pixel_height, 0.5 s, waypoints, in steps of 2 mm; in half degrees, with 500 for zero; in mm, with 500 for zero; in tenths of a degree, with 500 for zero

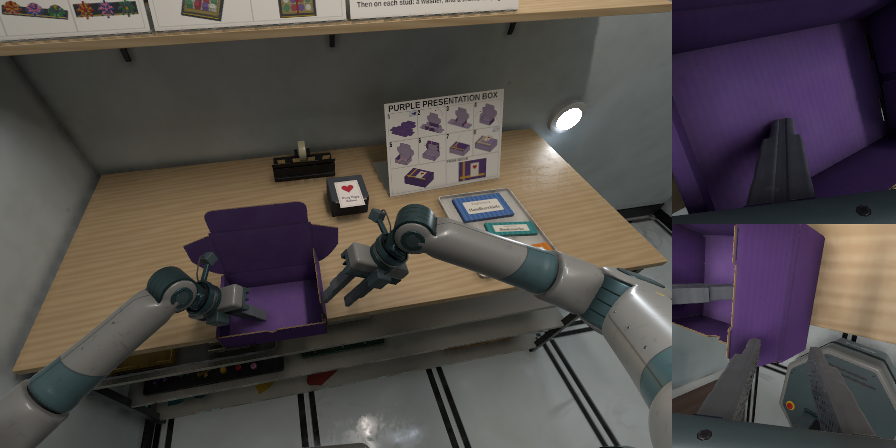R 4 655 346, -52 85 -7, 84 52 12, 48. L -189 760 352, 46 87 20, 89 -46 0, 0. Base. Camera 1576, 0 76 65, 100 0 0

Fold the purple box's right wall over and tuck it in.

R319305439502497485501 L261317403500500501500 B500500500
